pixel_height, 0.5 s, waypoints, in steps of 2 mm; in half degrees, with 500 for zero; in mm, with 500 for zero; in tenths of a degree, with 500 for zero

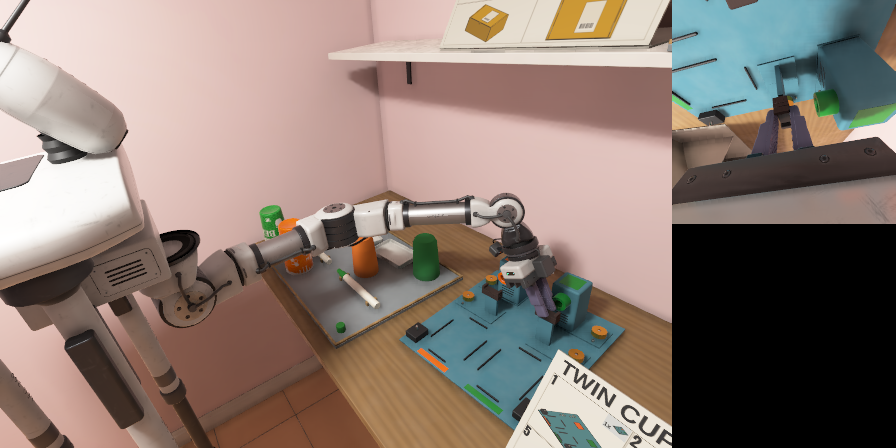R 354 599 618, 27 88 -38, 82 0 58, 17. Base. Camera 1508, -7 48 88, 99 15 0

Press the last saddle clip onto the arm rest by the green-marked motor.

R544310450500500500483 B500501500
